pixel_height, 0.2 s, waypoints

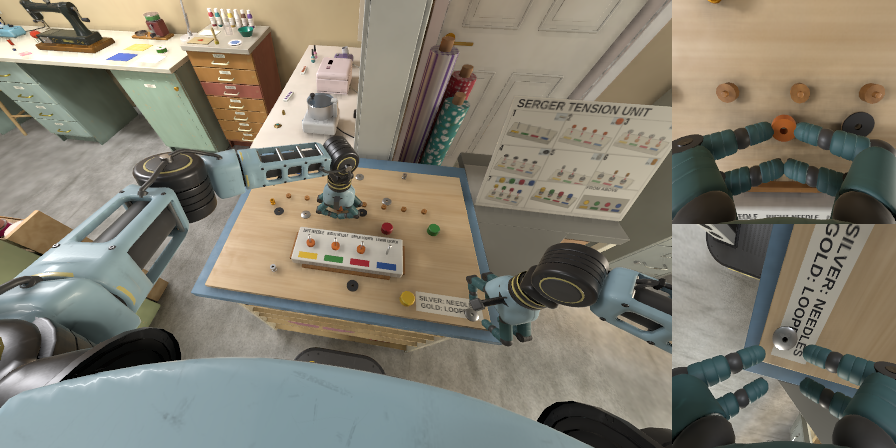R 326 522 117, 0 100 -1, -19 1 98, 31, tips 19 -24 109, 19 24 110, -19 23 109, -19 -23 109. L 7 545 399, -1 100 0, 99 1 -16, 16, tips 19 16 107, 19 -16 107, -19 -7 102, -19 7 102. Base. Head 9 56. Camera 558, 0 83 56, 100 0 0

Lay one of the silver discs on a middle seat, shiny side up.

R482311036500500500501t500500500i500500500m500500500r500500500 L341211049500491499486t500494498i500508496m500499502r500501502 B500500500
